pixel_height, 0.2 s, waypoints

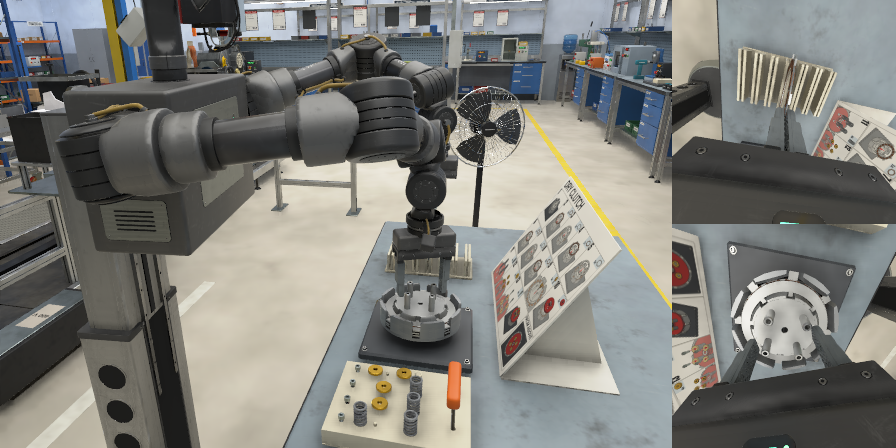R 157 464 855, 0 100 1, -99 0 -13, 74. L 232 398 1169, 0 100 0, 97 0 -25, 3. Base. Camera 575, -1 36 93, 100 2 0

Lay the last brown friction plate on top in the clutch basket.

R421263158515500503500 L431190219500500500497 B500500500
